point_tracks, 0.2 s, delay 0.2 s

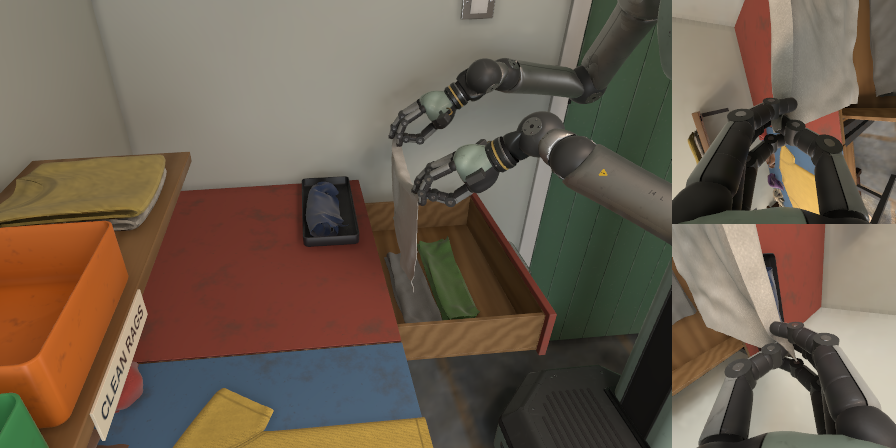R 152 -210 1197, -77 52 35, -63 -65 -41, 0, tips 0 0 143, 23 -6 142, 0 12 149, -23 -6 142. L 174 -59 965, -73 39 56, 60 77 24, 0, tips 0 -2 141, 23 5 142, 0 -15 150, -23 5 142. Base. Camera 1511, -3 -84 -54
0: (439.9, 105.8, 1.155)
1: (400.1, 139.0, 1.201)
2: (395.3, 133.0, 1.193)
3: (0.000, 0.000, 0.143)
4: (0.023, -0.006, 0.142)
5: (0.000, 0.012, 0.149)
6: (-0.023, -0.006, 0.142)
10: (479.3, 164.3, 0.898)
11: (427.1, 196.5, 0.968)
12: (421.4, 188.5, 0.963)
13: (0.000, -0.002, 0.141)
14: (0.023, 0.005, 0.142)
15: (0.000, -0.015, 0.150)
16: (-0.023, 0.005, 0.142)
base: (0.000, 0.000, 0.000)

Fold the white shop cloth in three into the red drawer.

0: (435.9, 119.5, 1.179)
1: (397.6, 152.0, 1.226)
2: (392.8, 146.3, 1.218)
3: (0.000, 0.012, 0.135)
5: (0.000, -0.006, 0.142)
6: (-0.023, -0.005, 0.143)
10: (474.7, 178.7, 0.927)
11: (424.8, 211.6, 0.992)
12: (419.0, 204.3, 0.987)
13: (0.000, -0.012, 0.135)
15: (0.000, 0.005, 0.142)
